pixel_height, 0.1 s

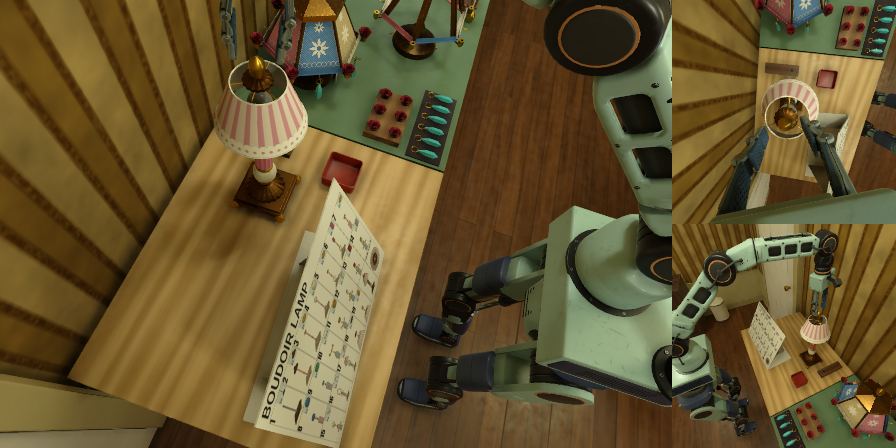R -66 478 509, -9 99 3, 99 9 6, 58. Base. Camera 929, 10 90 42, 99 -11 0

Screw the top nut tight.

R271041470504494506505
